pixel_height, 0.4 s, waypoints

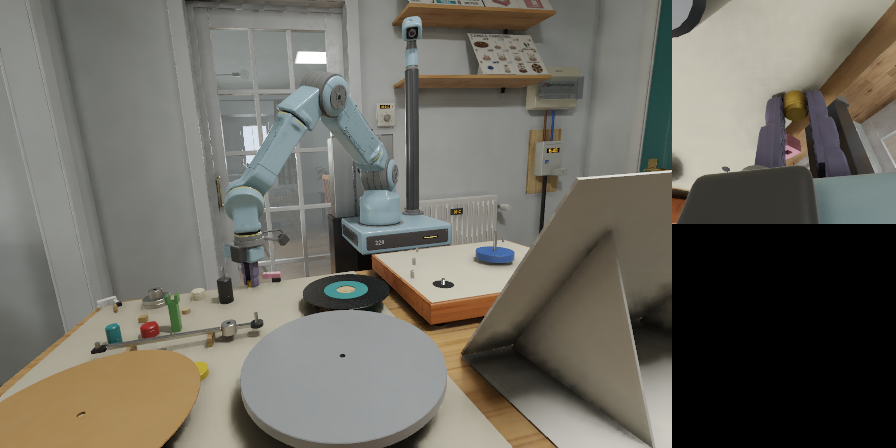R -213 263 700, 0 100 0, -81 0 59, 17. Base. Camera 287, -1 19 98, 100 5 0

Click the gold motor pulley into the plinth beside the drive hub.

R253270050500500500483
